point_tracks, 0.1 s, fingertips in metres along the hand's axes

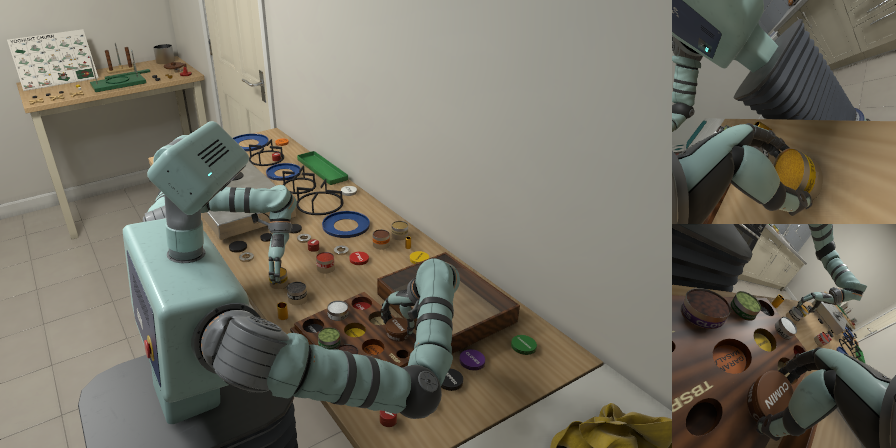R 149 239 1371, 4 86 51, -69 -34 64, 53, tips 11 7 105, 20 73 105, 5 72 105. L -163 138 1610, 4 86 51, 3 -51 86, 51, tips 13 -7 105, 20 -71 106, 6 -70 106. Base. Camera 969, -4 -86 -51
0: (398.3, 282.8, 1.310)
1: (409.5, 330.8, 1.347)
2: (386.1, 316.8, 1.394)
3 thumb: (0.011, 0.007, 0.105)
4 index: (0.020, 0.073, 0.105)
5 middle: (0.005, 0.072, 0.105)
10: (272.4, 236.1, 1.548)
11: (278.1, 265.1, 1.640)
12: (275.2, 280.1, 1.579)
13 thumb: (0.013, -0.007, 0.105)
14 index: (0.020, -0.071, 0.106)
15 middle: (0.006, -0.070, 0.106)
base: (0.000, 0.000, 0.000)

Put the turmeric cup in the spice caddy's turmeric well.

0: (398.2, 283.5, 1.310)
1: (410.0, 331.7, 1.346)
2: (385.5, 317.1, 1.395)
3 thumb: (0.011, 0.005, 0.105)
4 index: (0.020, 0.076, 0.105)
5 middle: (0.005, 0.075, 0.105)
10: (272.4, 236.7, 1.548)
11: (277.8, 267.5, 1.632)
12: (275.6, 278.6, 1.587)
13 thumb: (0.013, -0.013, 0.105)
14 index: (0.020, -0.067, 0.105)
15 middle: (0.006, -0.066, 0.105)
